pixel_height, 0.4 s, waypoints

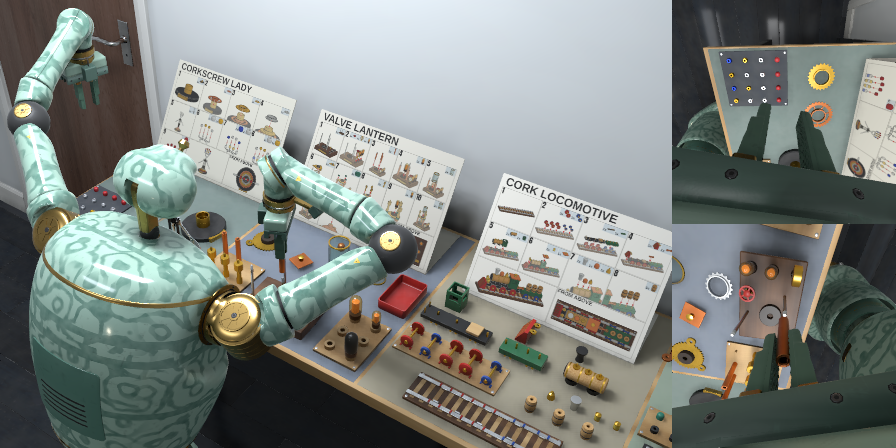R -96 1089 1336, 0 100 0, -15 0 -99, 12. L -621 1014 1843, -1 100 -1, 75 1 66, 28. Base. Camera 1299, 1 60 80, 100 -2 0

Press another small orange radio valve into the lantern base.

R281252204499500500488 L088101284 B500500500
